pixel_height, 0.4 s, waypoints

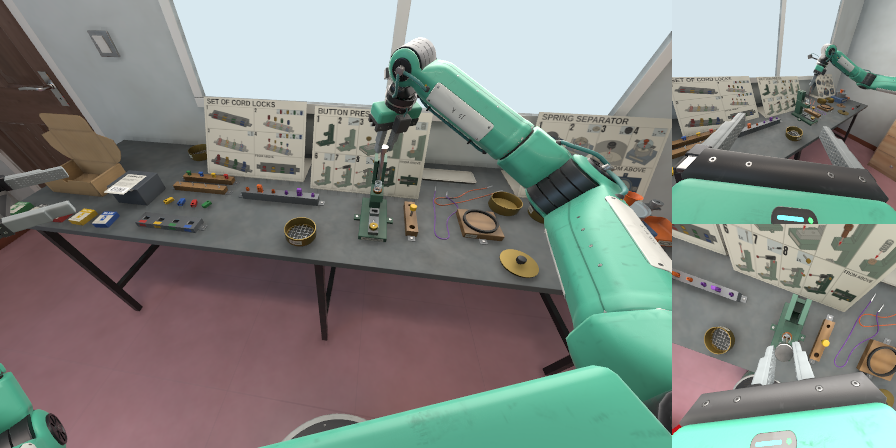R 130 313 617, -10 97 24, 93 1 36, 25. L -483 259 348, 76 7 64, 64 7 -76, 110. Camera 587, 0 70 71, 100 0 0

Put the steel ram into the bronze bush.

R383147269500500500475 L059189329500500500500
